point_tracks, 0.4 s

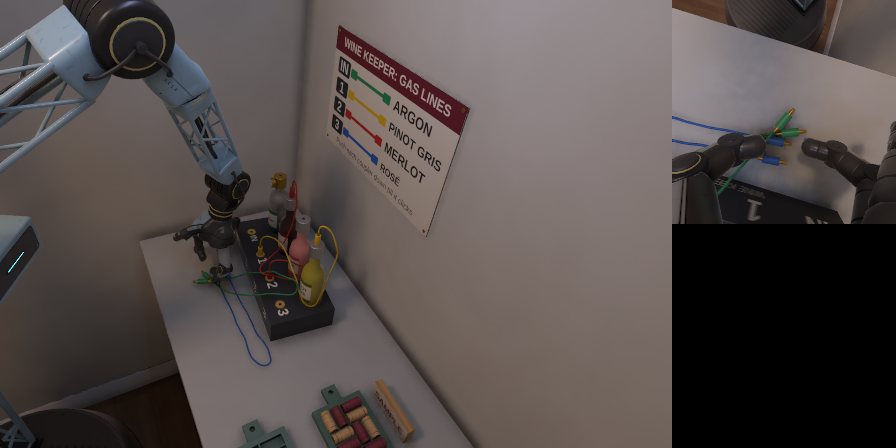R -351 115 1181, -33 79 51, -64 -59 49, 39, tips 0 -32 158, 30 125 157, 0 30 160, -30 125 157. Base. Camera 942, 12 -76 -64
0: (214.9, 230.7, 1.119)
1: (212.3, 271.9, 1.166)
2: (201.5, 258.2, 1.196)
3: (0.000, -0.032, 0.158)
4: (0.030, 0.125, 0.157)
5: (0.000, 0.030, 0.160)
6: (-0.030, 0.125, 0.157)
base: (0.000, 0.000, 0.000)

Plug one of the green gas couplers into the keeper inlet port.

0: (214.4, 231.7, 1.121)
1: (212.4, 273.0, 1.168)
2: (201.4, 259.2, 1.197)
5: (0.000, 0.031, 0.160)
